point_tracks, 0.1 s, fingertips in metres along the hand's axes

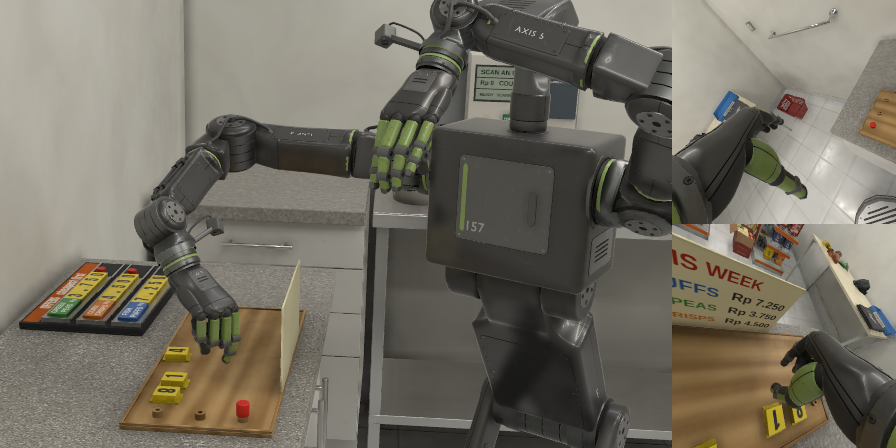R -190 201 1498, -2 96 29, 78 20 -60, 18, tips 15 24 124, 15 69 125, 7 43 74, -10 40 66, -21 39 60. L 87 -67 1250, -3 96 27, 56 -21 80, 96, tips 15 12 123, 21 -106 124, 4 -106 125, -13 -107 122, -28 -104 102. Base. Camera 671, 3 -96 -27
0: (213.9, 278.7, 1.464)
1: (206.7, 346.7, 1.510)
2: (223.4, 353.4, 1.487)
3 thumb: (0.015, 0.024, 0.124)
4 index: (0.015, 0.069, 0.125)
5 middle: (0.007, 0.043, 0.074)
6 ring: (-0.010, 0.040, 0.066)
7 little: (-0.021, 0.039, 0.060)
10: (405.2, 81.1, 1.218)
11: (422.2, 165.4, 1.296)
12: (378.1, 179.9, 1.203)
13 thumb: (0.015, 0.012, 0.123)
14 index: (0.021, -0.106, 0.124)
15 middle: (0.004, -0.106, 0.125)
16 ring: (-0.013, -0.107, 0.122)
17 little: (-0.028, -0.104, 0.102)
base: (0.000, 0.000, 0.000)

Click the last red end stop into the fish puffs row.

0: (226.9, 291.2, 1.413)
1: (216.3, 362.7, 1.453)
2: (238.0, 367.3, 1.440)
3 thumb: (0.015, 0.023, 0.124)
4 index: (0.015, 0.070, 0.125)
5 middle: (0.006, 0.044, 0.074)
7 little: (-0.021, 0.039, 0.059)
10: (405.2, 81.2, 1.217)
11: (422.2, 165.4, 1.296)
12: (378.1, 180.1, 1.203)
